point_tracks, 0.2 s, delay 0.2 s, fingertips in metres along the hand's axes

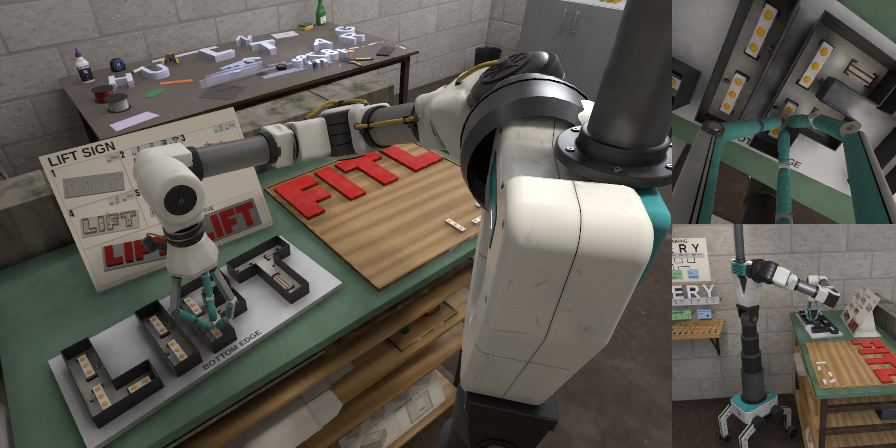R -230 181 839, 4 80 60, 75 -43 51, 10, tips 0 -11 200, 10 6 200, -11 6 200. Base. Camera 1549, -3 -80 -60
0: (197.0, 273.4, 0.766)
1: (204.3, 324.8, 0.831)
2: (218.7, 316.1, 0.847)
3 thumb: (0.000, -0.011, 0.200)
4 index: (0.010, 0.006, 0.200)
5 middle: (-0.011, 0.006, 0.200)
base: (0.000, 0.000, 0.000)

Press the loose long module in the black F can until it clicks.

0: (195.7, 273.9, 0.766)
1: (205.6, 324.0, 0.833)
2: (215.2, 318.2, 0.843)
3 thumb: (0.000, -0.003, 0.199)
4 index: (0.004, 0.002, 0.199)
5 middle: (-0.004, 0.003, 0.199)
